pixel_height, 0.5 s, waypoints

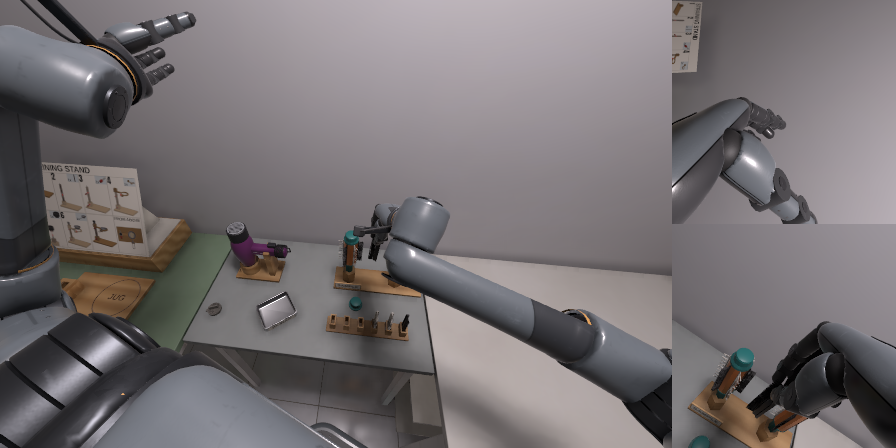R 101 438 395, -10 99 13, 6 -12 99, 1, tips 16 38 123, 24 57 124, 6 55 125, -13 42 57. L -261 55 470, 42 -17 89, 83 -32 -46, 96, tips 17 13 122, 29 -106 123, 6 -107 125, -18 -107 121. Base. Camera 758, 0 70 71, 100 0 0

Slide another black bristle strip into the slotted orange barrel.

R398216342499575500499t501509498i500496499m500496498r500500500 L166034703 B500500500
